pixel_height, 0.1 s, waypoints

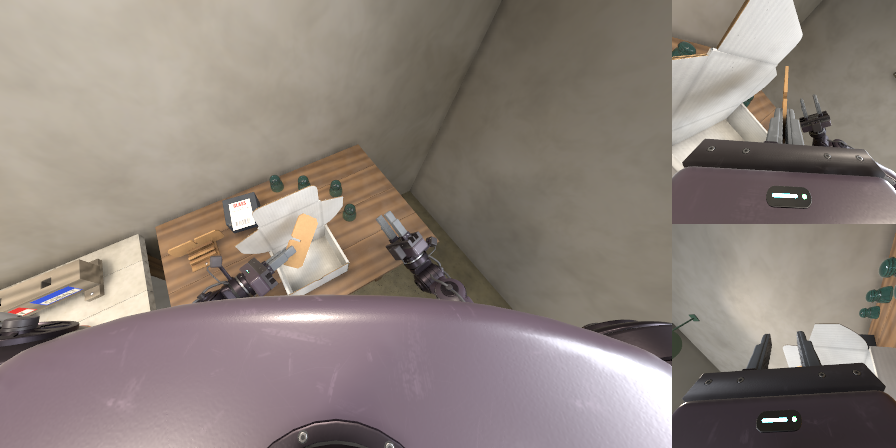R 137 544 306, -60 -39 70, -31 92 25, 36. L -119 540 209, 71 9 70, 57 -67 -49, 4. Base. Head 0 62. Camera 769, 0 88 47, 100 0 0

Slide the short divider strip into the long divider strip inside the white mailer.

R384217225500500500500 L312232245494489483496 B500500500 E503500
